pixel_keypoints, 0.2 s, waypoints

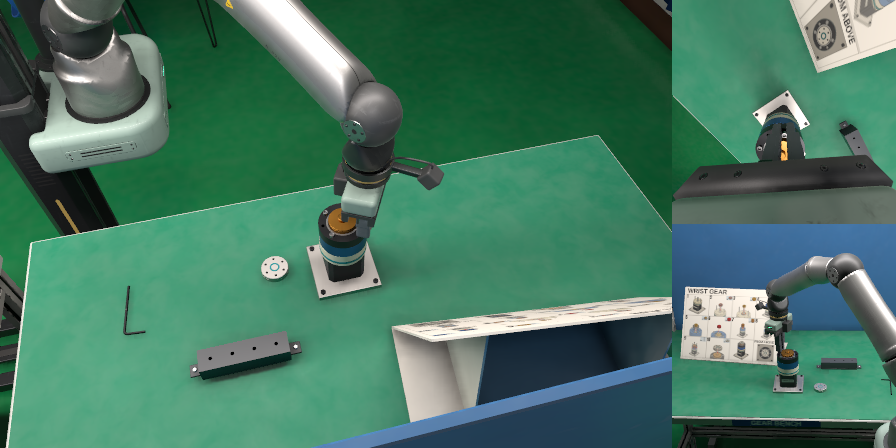R 44 3 855, 1 61 79, -26 77 -59, 7. Camera 827, -2 -61 -79

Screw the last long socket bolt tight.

R529425497531497494523510502
